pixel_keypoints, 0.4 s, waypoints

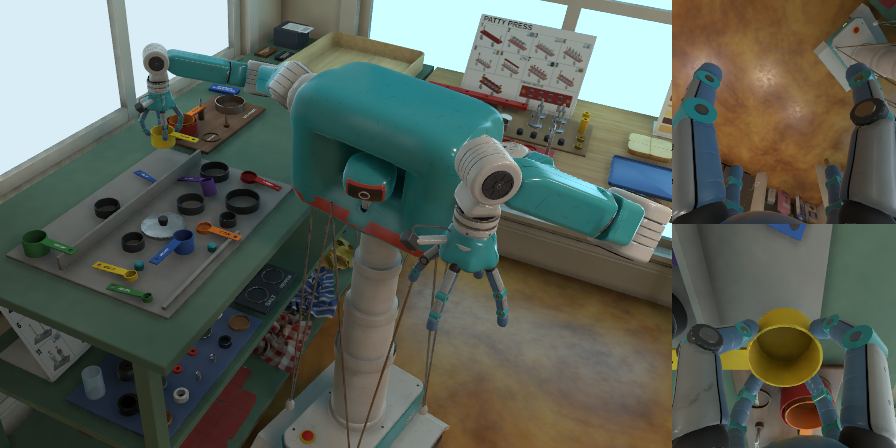R -496 -268 1840, -7 81 58, -37 -56 74, 62, tips 0 -38 123, 38 0 123, 0 38 123, -37 0 123. L 177 106 941, -7 81 58, -80 -39 45, 126, tips 0 73 123, 73 0 123, 0 -73 123, -73 0 123. Base. Camera 987, 7 -81 -58

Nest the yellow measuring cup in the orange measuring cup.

R327284508337348514325336501t500509498i486500498m500487497r513500497 L635508500576575499664639500 B500500500
